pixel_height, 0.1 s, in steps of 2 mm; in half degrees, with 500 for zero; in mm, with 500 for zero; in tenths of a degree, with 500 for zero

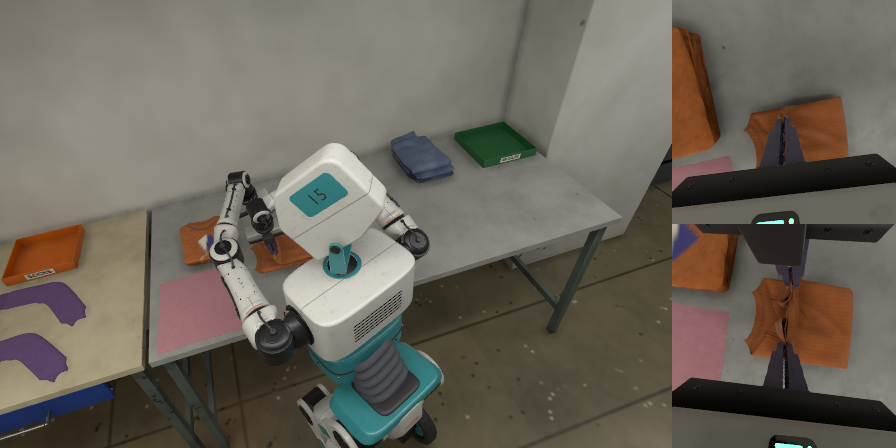R -304 1056 1044, -2 96 28, 95 -7 29, 4. L -345 1056 1168, 16 97 16, 94 -20 29, 4. Base. Camera 1936, -5 67 74, 100 8 0

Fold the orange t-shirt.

R272251436500500499499 L264228436500500500498
